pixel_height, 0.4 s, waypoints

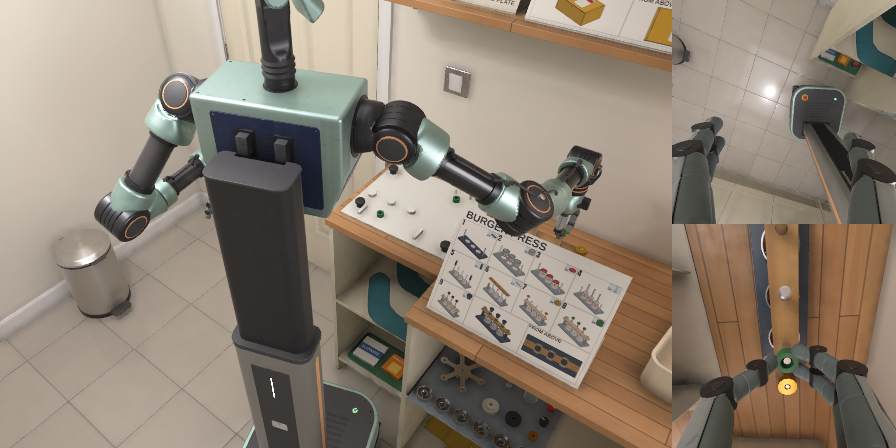R 595 1058 1147, 2 100 2, 62 -3 78, 13, tips 0 -14 145, 12 16 146, -12 16 146. L -338 1077 1257, 0 100 0, 94 0 -33, 126, tips 0 75 145, 12 -74 147, -12 -74 147. Base. Camera 1203, -2 66 75, 100 3 0

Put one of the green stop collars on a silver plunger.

R558239110500500500487t500506498i500496499m500495498 L231216127 B500500500
